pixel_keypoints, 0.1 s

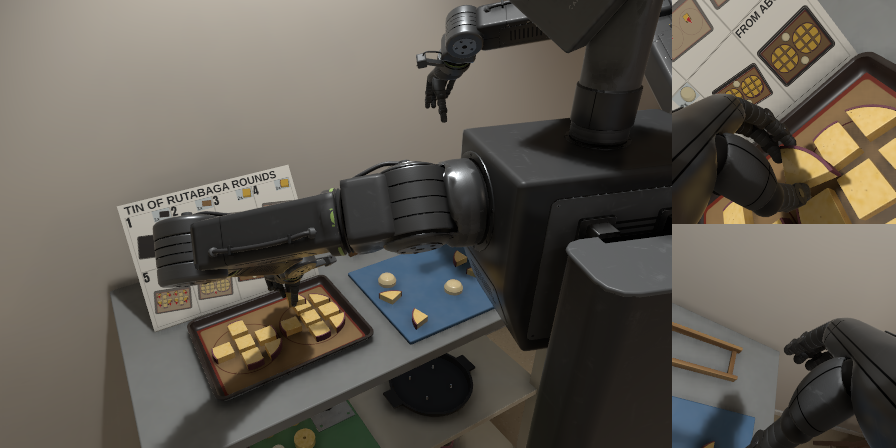R 218 -245 1069, 6 86 51, -13 -50 85, 81, tips 13 -10 103, 18 89 104, 3 90 105, -11 90 102, -24 88 86. L -104 165 1115, 6 86 52, 48 43 -77, 28, tips 12 -19 104, 21 -63 105, 5 -58 104, -9 -35 47, -18 -35 43. Base. Camera 781, -6 -86 -51

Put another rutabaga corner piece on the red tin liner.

R601245500606341500592320500 L418558497430628503422617491t502489497i498510498m500502499r500500500l500501500 B500500500
